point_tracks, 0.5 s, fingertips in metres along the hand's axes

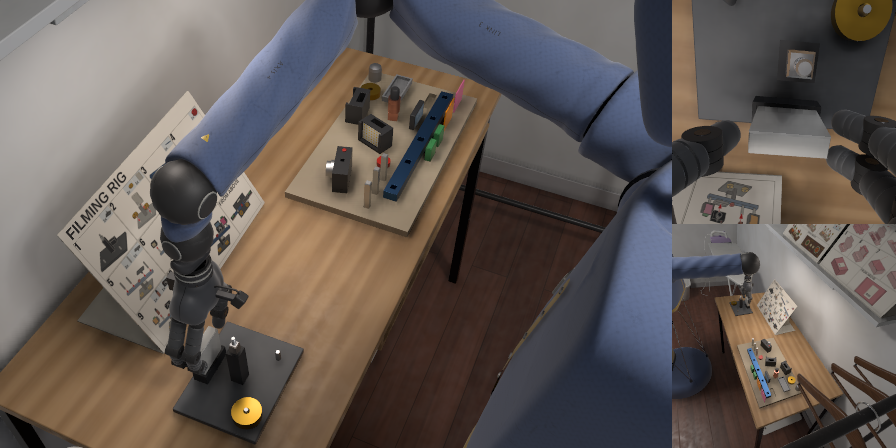R -224 198 1261, -2 69 72, -36 67 -65, 69, tips 0 -46 177, 15 46 178, -15 45 178. Base. Camera 1156, 0 -68 -73
0: (197.3, 295.2, 1.174)
1: (217.1, 318.7, 1.289)
2: (192.7, 358.5, 1.232)
3 thumb: (0.000, -0.046, 0.177)
4 index: (0.015, 0.046, 0.178)
5 middle: (-0.015, 0.045, 0.178)
base: (0.000, 0.000, 0.000)

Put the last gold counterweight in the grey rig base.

0: (197.6, 283.5, 1.163)
1: (216.4, 310.1, 1.276)
2: (194.3, 345.9, 1.224)
3 thumb: (0.000, -0.041, 0.177)
4 index: (0.015, 0.040, 0.178)
5 middle: (-0.015, 0.040, 0.178)
